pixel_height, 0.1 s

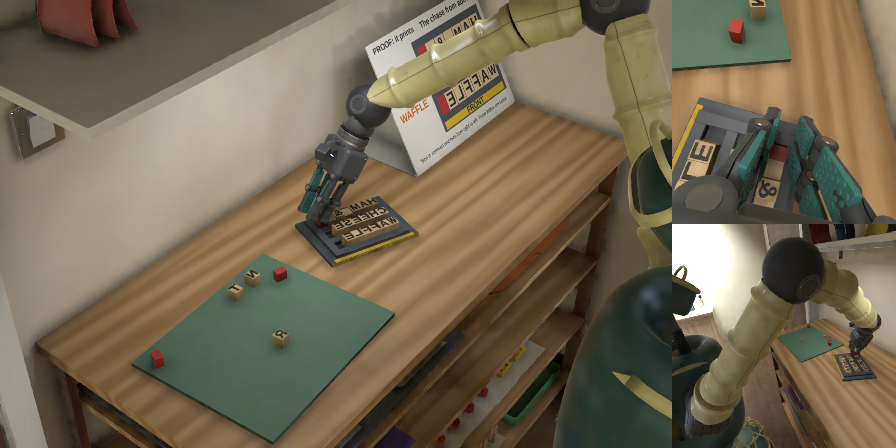R -35 1091 1509, -44 86 -26, -51 0 86, 20. Base. Camera 1150, 0 60 80, 100 0 0

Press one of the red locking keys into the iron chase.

R314212051500500500492 B500500500
